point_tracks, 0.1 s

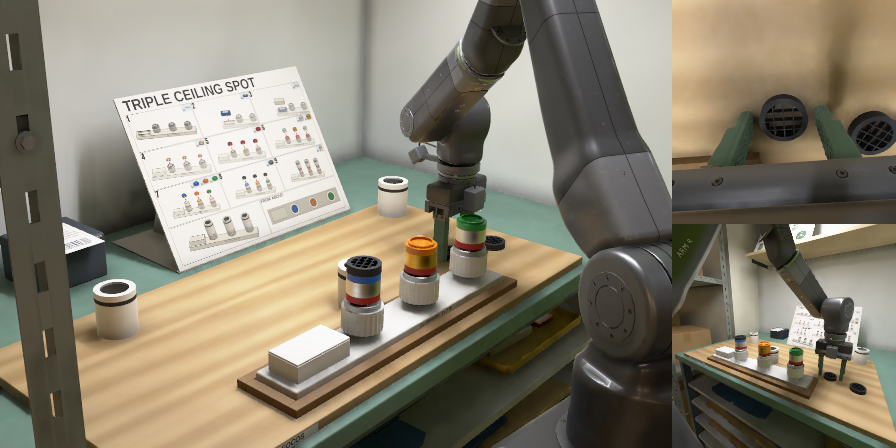R 196 40 1419, -2 93 36, 67 -26 70, 59. Base. Camera 574, 1 -93 -36
0: (456.5, 178.7, 1.375)
1: (438.1, 253.5, 1.391)
2: (464.8, 240.4, 1.446)
base: (0.000, 0.000, 0.000)

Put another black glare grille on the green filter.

0: (456.6, 179.2, 1.375)
1: (442.6, 251.7, 1.400)
2: (460.5, 242.9, 1.437)
